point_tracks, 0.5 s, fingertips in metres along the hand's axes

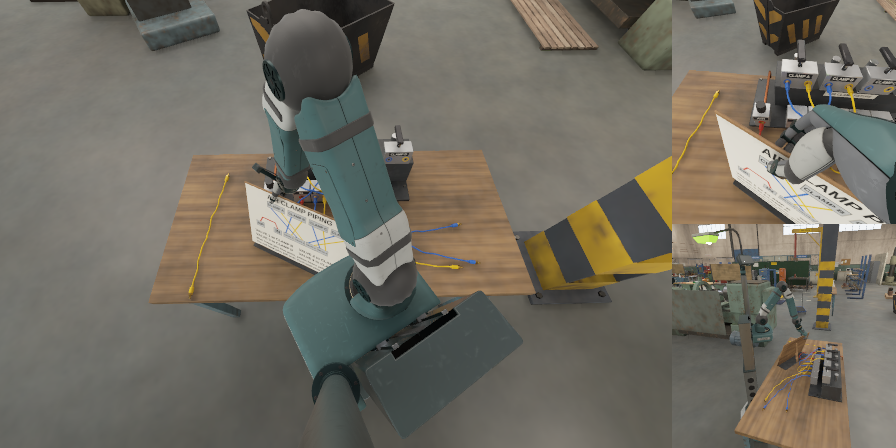R -203 -90 843, -56 54 63, 29 -59 76, 22, tips 15 28 124, 21 66 126, 4 64 125. Base. Head -30 63. Camera 1811, 0 -45 -89
0: (290.3, 172.5, 0.767)
1: (271.4, 199.4, 0.827)
2: (277.3, 193.1, 0.859)
3 thumb: (0.015, 0.028, 0.124)
4 index: (0.021, 0.066, 0.126)
5 middle: (0.004, 0.064, 0.125)
base: (0.000, 0.000, 0.000)
head: (-0.531, 1.100)

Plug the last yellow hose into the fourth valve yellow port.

0: (291.7, 168.8, 0.756)
1: (271.9, 196.5, 0.815)
2: (278.8, 189.5, 0.850)
3 thumb: (0.015, 0.025, 0.124)
4 index: (0.021, 0.067, 0.126)
5 middle: (0.004, 0.067, 0.125)
head: (-0.529, 1.100)
